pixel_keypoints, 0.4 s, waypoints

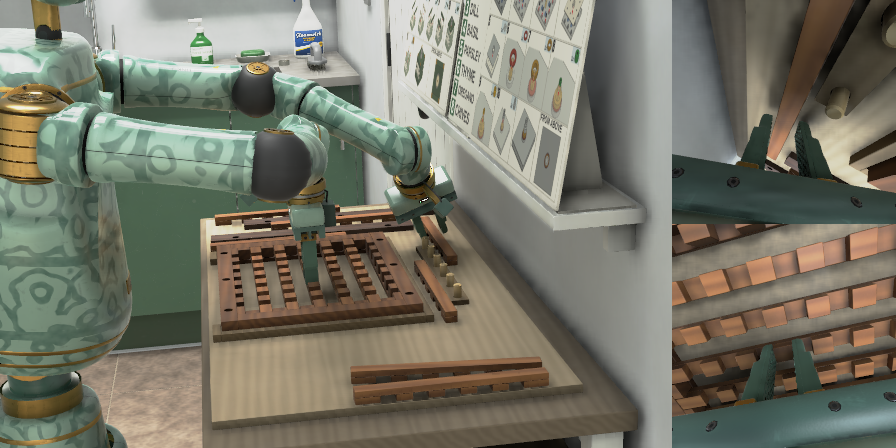R -40 78 1760, 7 95 29, -12 -28 95, 20. L 171 10 1980, 28 62 73, -91 40 0, 27. Base. Camera 606, -5 -96 -28

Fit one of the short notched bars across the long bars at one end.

R468464500476582496473565504 L579440500590510500600503500 B500500500
